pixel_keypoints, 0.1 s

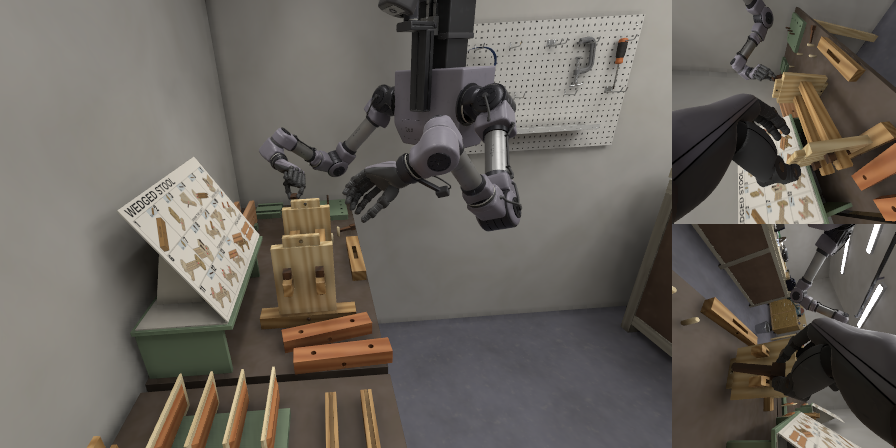R -149 -102 1252, -1 95 -30, 88 -13 -45, 5, tips 15 33 124, 22 61 125, 5 45 62, -12 43 55, -28 40 51. L 59 -27 820, -65 75 12, 27 38 -89, 46, tips 15 -16 124, 23 -77 125, 5 -77 125, -14 -78 122, -35 -78 109. Base. Camera 1416, -5 -91 -40

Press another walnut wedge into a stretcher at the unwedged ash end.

R458413498455456482459455487t505521493i498481491m500500500r500500500l500500500 L559421500528488504520475496t500500500i500500500m500500500r500500500l500501500 B500500500
